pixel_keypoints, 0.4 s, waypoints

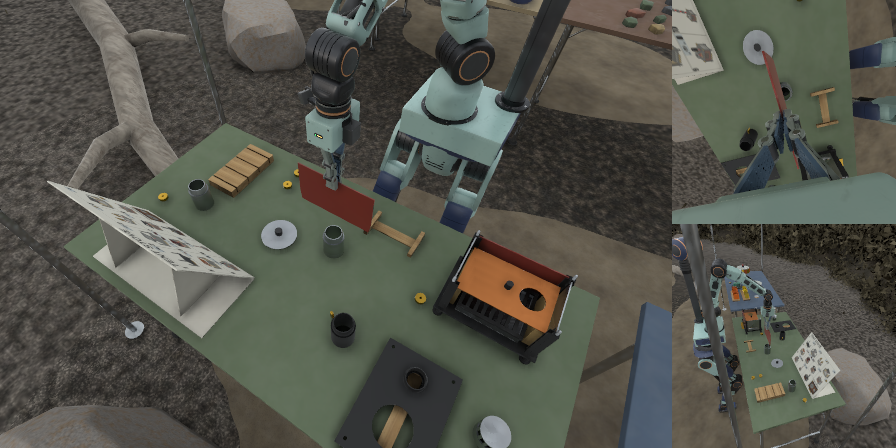R -5 -97 806, 0 61 79, 55 -66 51, 2. Base. Camera 866, 0 -60 -80

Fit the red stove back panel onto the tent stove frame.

R565394390554466405558458402 B500500500
